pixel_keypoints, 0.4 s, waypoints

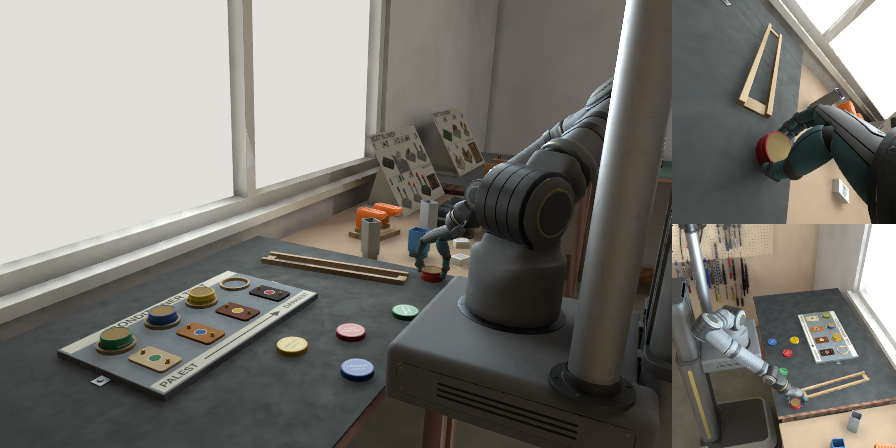R 212 102 1203, -2 96 28, -70 -22 68, 44, tips 13 10 105, 18 67 106, 4 67 105. Base. Camera 453, 2 -96 -28

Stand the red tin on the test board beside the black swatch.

R598484498603566503586558493t500512499i500492499m500495500 B500500500
